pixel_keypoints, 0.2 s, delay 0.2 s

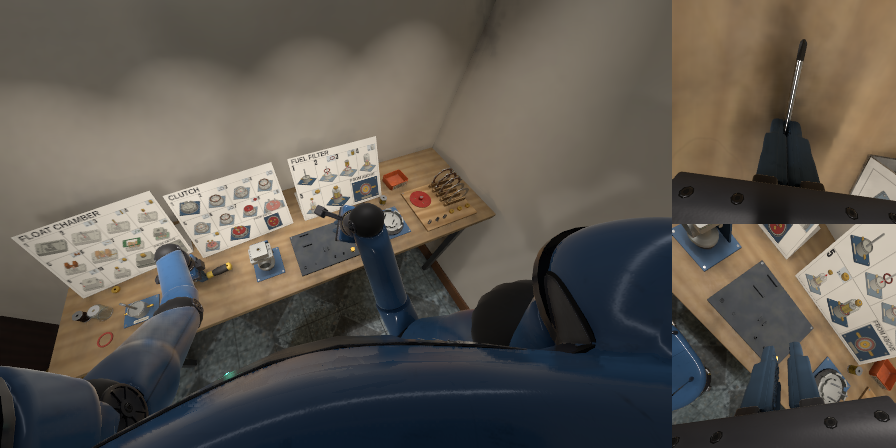R 8 10 698, -26 8 96, 15 -98 12, 14. L -550 222 927, 0 54 84, -45 -75 48, 5. Base. Camera 914, 0 -54 -84

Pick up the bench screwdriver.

R507496506495509504494493502 L346558462363573464364577470 B500500500
